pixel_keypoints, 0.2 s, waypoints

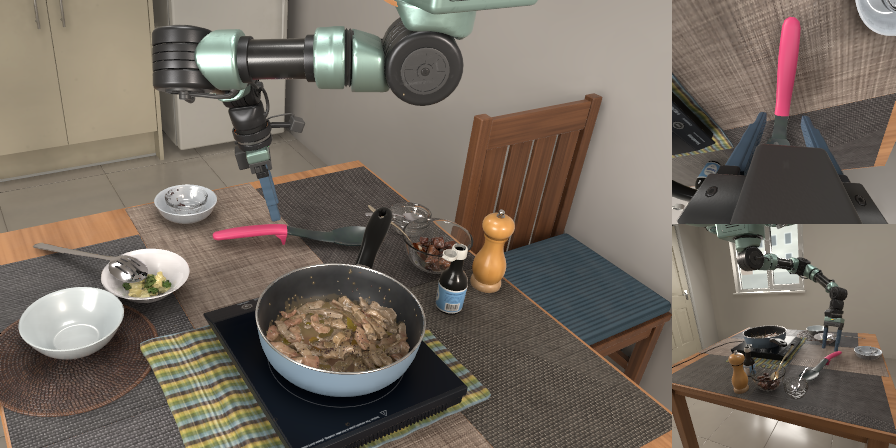R -119 -35 1310, 19 81 55, -14 -53 84, 51. Camera 757, 7 -85 -53

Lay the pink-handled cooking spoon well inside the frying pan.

R423395502
